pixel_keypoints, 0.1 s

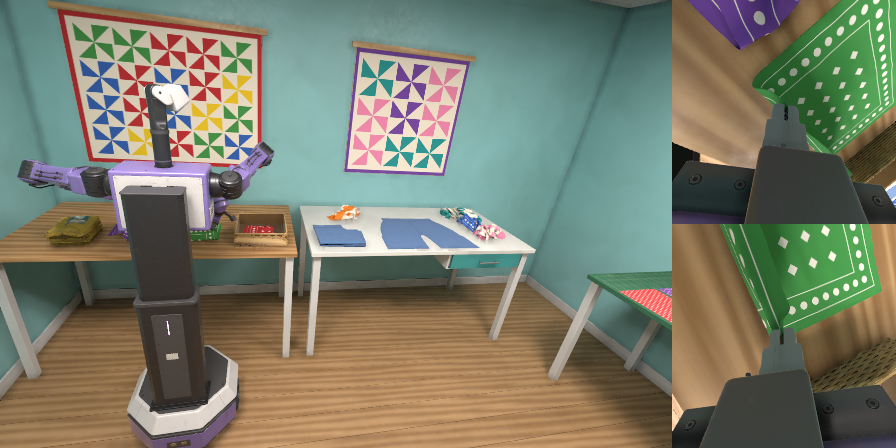R -683 12 1798, -44 61 67, 2 -73 68, 2. L -1008 8 1729, 16 70 69, 54 -65 53, 2. Base. Camera 881, 9 -91 -39

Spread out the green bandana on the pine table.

R381491494377514495377512490 L298488492314509495308516490
